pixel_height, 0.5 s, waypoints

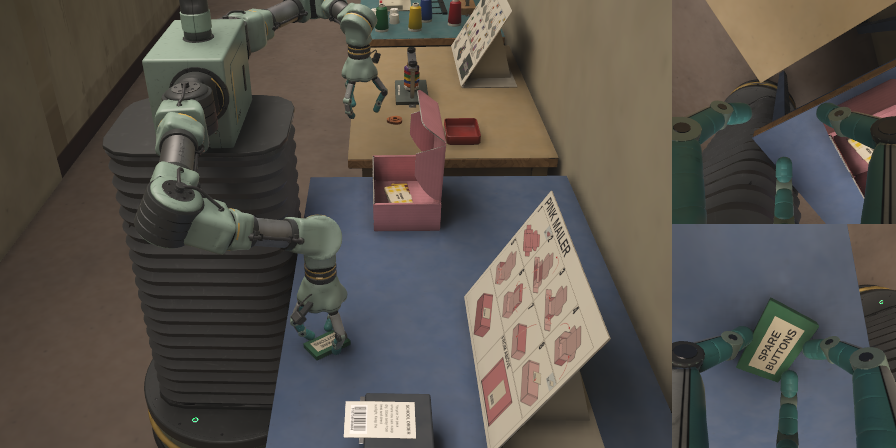R -57 961 1085, 0 100 1, -54 -1 84, 47, tips 0 -41 147, 20 18 144, -20 18 144. L 38 810 1836, 0 100 0, 100 0 -5, 69, tips 0 43 144, 37 -21 144, -37 -21 144. Base. Camera 980, -2 54 84, 100 4 0

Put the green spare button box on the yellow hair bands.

R321296109500499500494t500510499i505497501m495496501 L359107170500500500499t500499499i501500501m500499500 B500500500
